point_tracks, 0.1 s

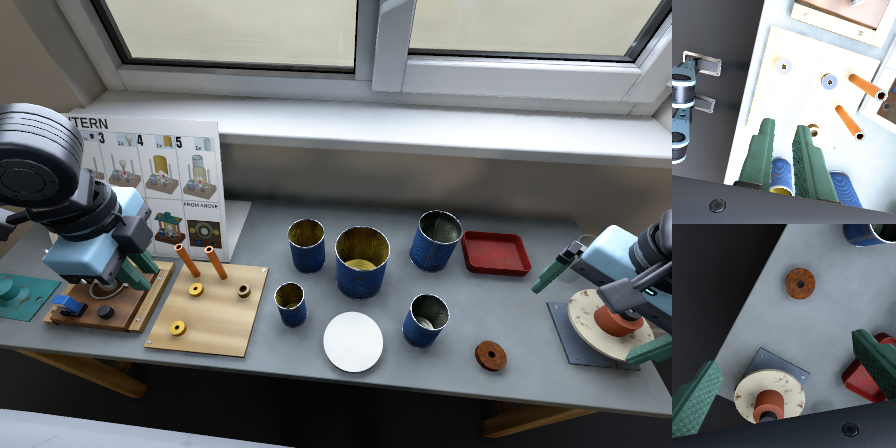R 324 120 391, 0 64 77, -63 -60 49, 110. L -273 73 431, -1 64 77, 3 -77 64, 17. Base. Head 6 50. Camera 582, 0 -64 -77
0: (663.6, 267.0, 0.299)
1: (642.5, 356.9, 0.359)
2: (537.3, 281.0, 0.423)
10: (91.2, 219.1, 0.339)
11: (148.4, 263.0, 0.443)
12: (137.0, 285.6, 0.419)
base: (0.000, 0.000, 0.000)
head: (0.107, 0.871)

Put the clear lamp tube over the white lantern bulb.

0: (669.1, 254.0, 0.312)
1: (629.9, 330.1, 0.383)
2: (558.8, 280.9, 0.427)
10: (91.3, 219.1, 0.339)
11: (148.5, 263.0, 0.443)
12: (137.2, 285.5, 0.419)
